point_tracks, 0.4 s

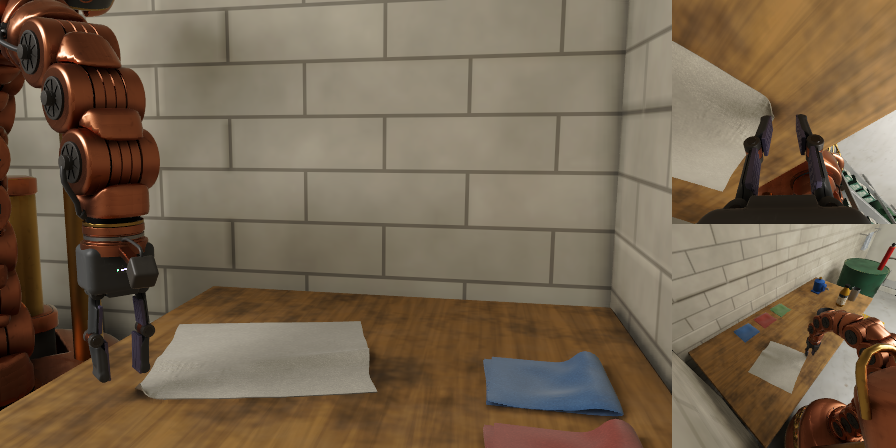R -239 153 708, 0 99 15, -80 9 -60, 31. Camera 297, 0 -99 -15
0: (114.4, 254.7, 0.689)
1: (142.6, 355.6, 0.723)
2: (97.0, 365.7, 0.692)

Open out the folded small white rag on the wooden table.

0: (150.4, 221.9, 0.687)
1: (182.9, 325.1, 0.718)
2: (127.3, 332.9, 0.692)
